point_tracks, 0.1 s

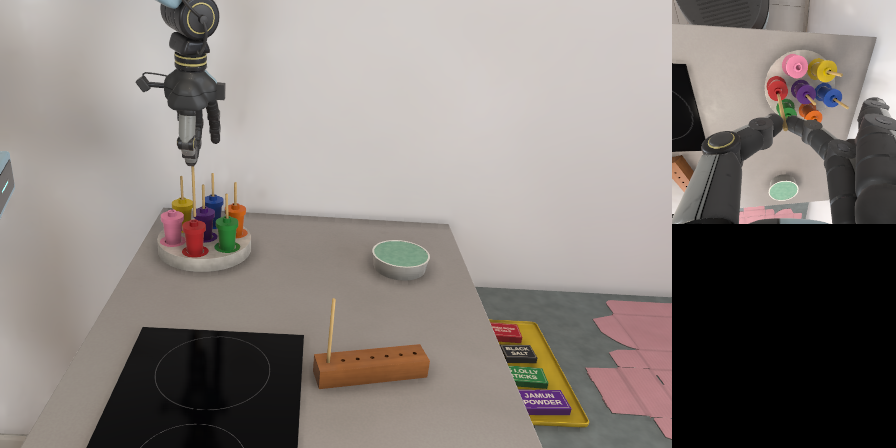R -293 -146 1245, -10 85 52, 1 -52 86, 1, tips 0 -13 175, 30 102 174, 0 12 177, -30 95 175. Camera 687, 7 -90 -43
0: (190.4, 95.2, 1.183)
1: (190.4, 153.7, 1.236)
2: (192.5, 149.4, 1.254)
3: (0.000, -0.013, 0.175)
4: (0.030, 0.102, 0.174)
5: (0.000, 0.012, 0.177)
6: (-0.030, 0.095, 0.175)

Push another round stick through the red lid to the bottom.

0: (190.8, 98.7, 1.187)
1: (190.0, 156.8, 1.240)
2: (192.1, 152.7, 1.257)
3: (0.000, -0.006, 0.173)
4: (0.030, 0.108, 0.171)
5: (0.000, 0.001, 0.173)
